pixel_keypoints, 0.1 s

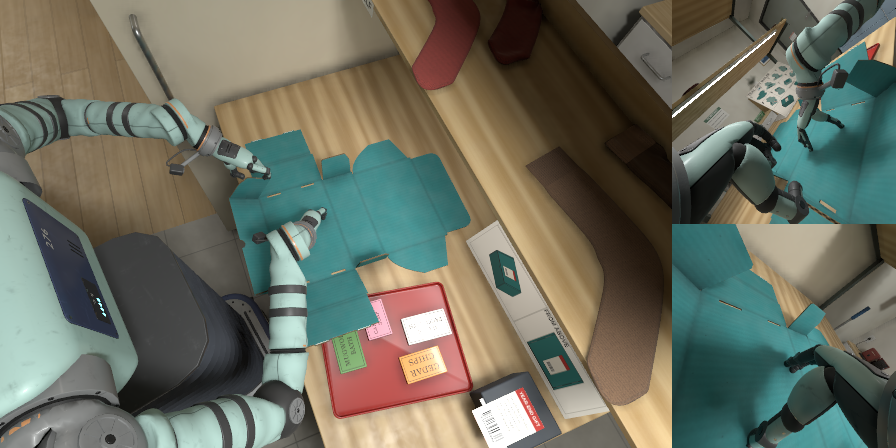R -62 21 970, 0 37 93, 44 -83 34, 81, tips 13 -10 103, 18 89 104, 4 90 105. L -181 -101 897, 27 44 85, -93 -8 34, 30, tips 13 -10 91, 13 -69 91, 5 -37 62. Base. Camera 912, 2 -40 -92

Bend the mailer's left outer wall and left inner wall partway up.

R472484513464540510483489512t503504501i500500500m500500502 L393372513410419511428417517t499500500i500500499m500500500 B500500500
